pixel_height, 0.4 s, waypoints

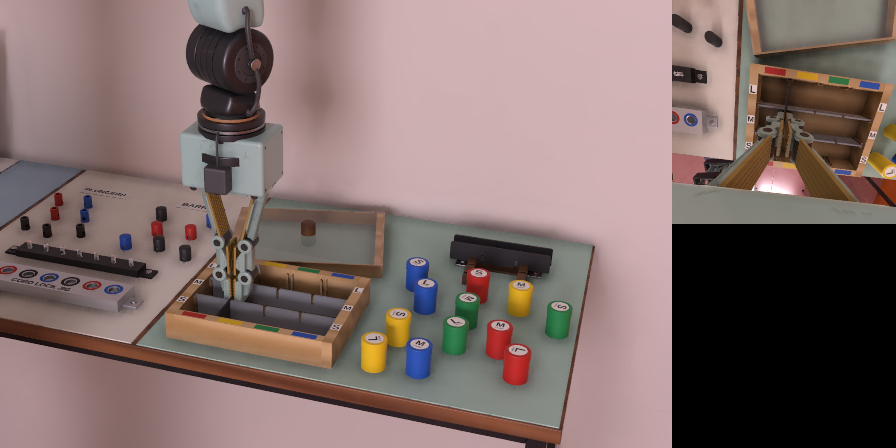R -130 696 1238, 0 100 0, 95 0 -30, 2. Base. Camera 740, 1 43 90, 100 -2 0

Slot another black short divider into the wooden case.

R236282049500500500510 B500500500
